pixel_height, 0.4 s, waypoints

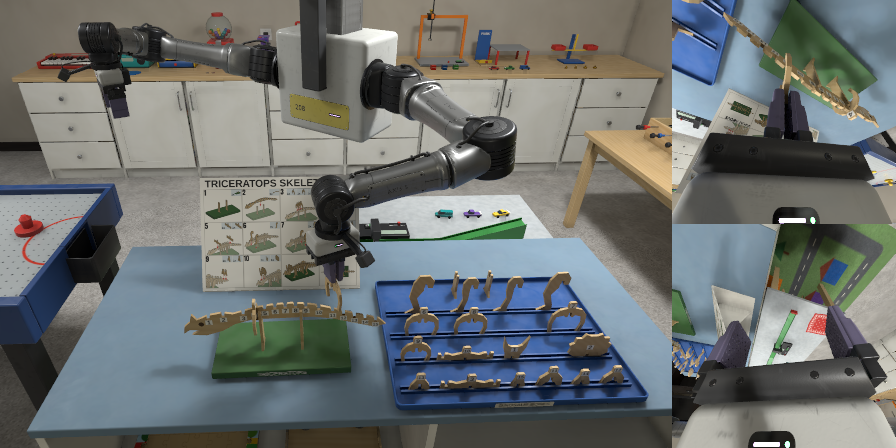R -580 394 1197, 0 100 0, -53 0 85, 94. L -3 593 749, 1 100 0, -90 1 -44, 5. Base. Camera 813, 0 53 84, 100 0 0

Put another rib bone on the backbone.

R116106420 L263279211500543501495 B500500500
